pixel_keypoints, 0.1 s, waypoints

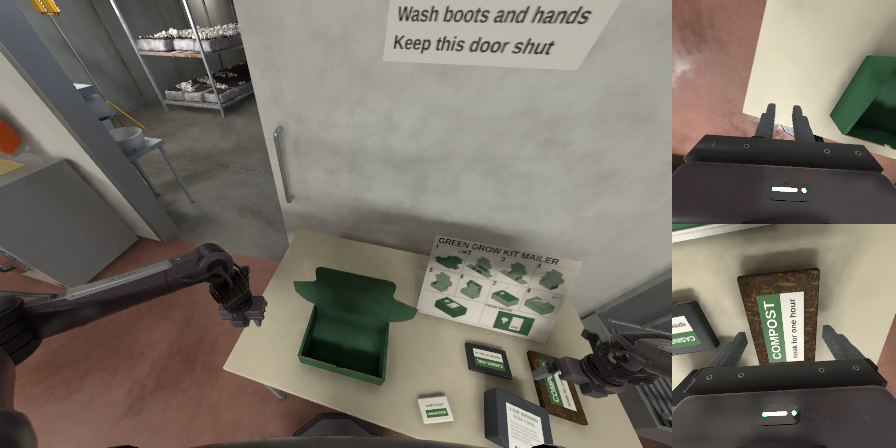R 648 458 646, 0 71 70, 95 22 -21, 110. L -248 292 668, 0 71 71, 100 0 0, 24. Base. Head 0 45. Camera 819, 0 -71 -71

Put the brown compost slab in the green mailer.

R749722526694726520741747525 L404618499424645500409645500 B500500500 E502504
